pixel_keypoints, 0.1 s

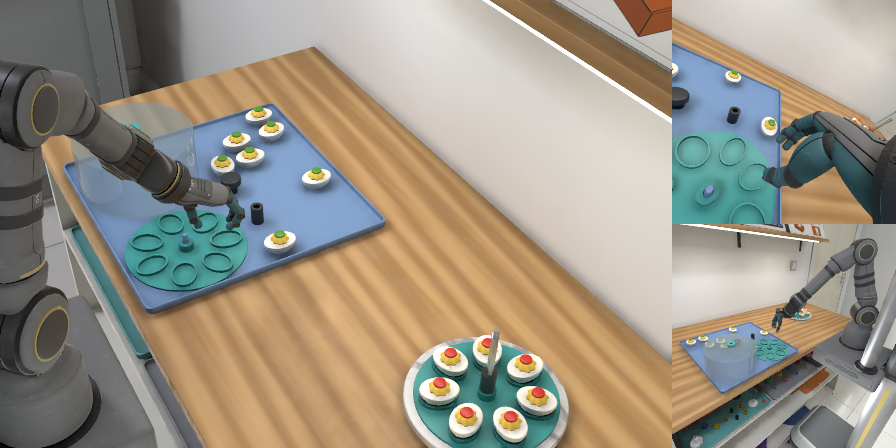R -192 -4 1444, -2 60 80, 100 -6 7, 36, tips 12 15 105, 20 64 105, 6 63 106. Base. Camera 1021, 0 -77 -64

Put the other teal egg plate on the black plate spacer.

R345429528334498528372495528t500500500i500500500m500500500 B500500500
